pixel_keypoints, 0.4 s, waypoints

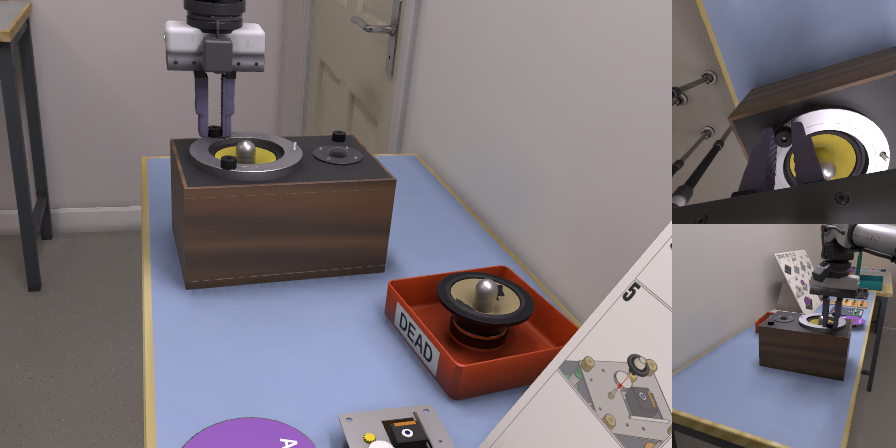R -149 -121 854, -8 89 44, 97 -4 25, 16. Base. Camera 433, 8 -89 -44

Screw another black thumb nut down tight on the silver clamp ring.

R379204498371352504386354492
